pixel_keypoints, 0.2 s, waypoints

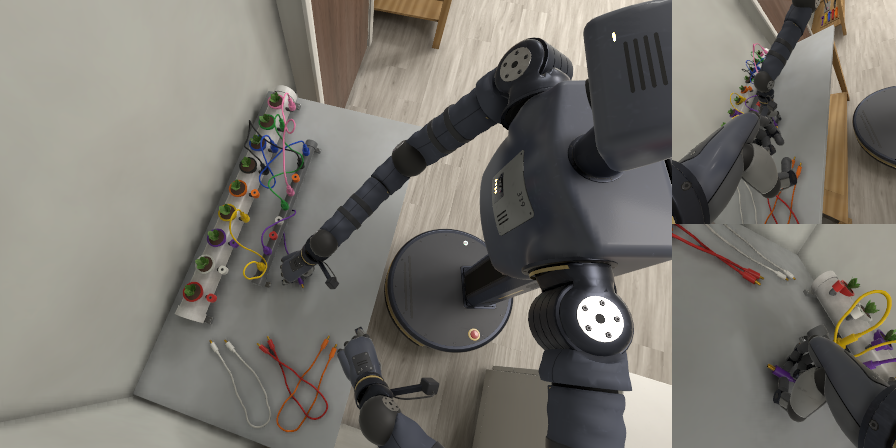R -111 165 1126, 6 33 94, -93 37 -7, 0, tips 18 35 105, 19 57 107, 7 44 70, -10 40 62, -21 40 56. L 66 292 833, 6 33 94, 32 89 -33, 10, tips 18 -29 107, 18 -65 108, 6 -43 74, -10 -41 66, -21 -39 60. Base. Camera 1106, -5 -33 -94

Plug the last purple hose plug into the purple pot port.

R456566494464577495461580495t502517492i504483490m500500496r500501495l500500498 L529692500529700501526684498t500500500m500500499r500500500l501499499 B500500500
